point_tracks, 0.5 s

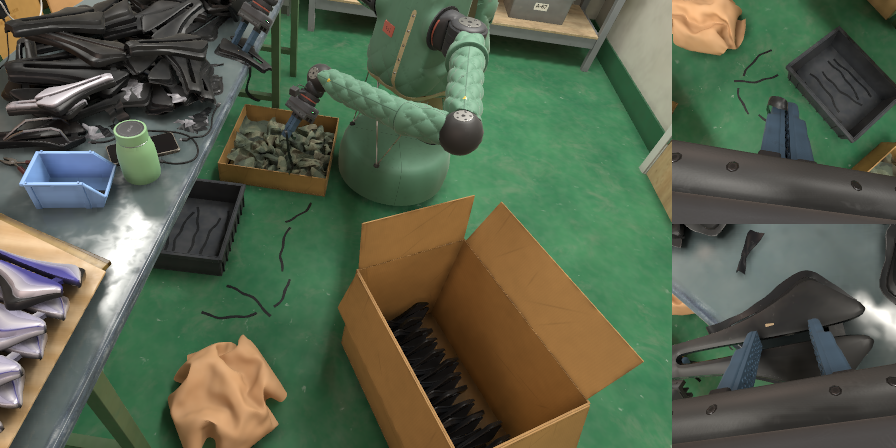R -311 -586 1506, -54 80 26, -67 -60 44, 50. L -162 -296 1514, -55 80 23, -59 -57 58, 2. Camera 1506, 9 -67 -73
0: (258.2, 9.8, 1.475)
1: (246.1, 48.2, 1.491)
2: (233.9, 39.1, 1.522)
10: (305.0, 101.1, 1.486)
11: (283.9, 131.3, 1.520)
12: (287.3, 134.3, 1.507)

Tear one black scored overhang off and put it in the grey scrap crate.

0: (257.1, 9.5, 1.476)
1: (246.1, 48.3, 1.494)
2: (233.7, 39.6, 1.525)
10: (275.1, 122.4, 1.526)
11: (262.3, 150.6, 1.596)
12: (264.5, 154.0, 1.585)
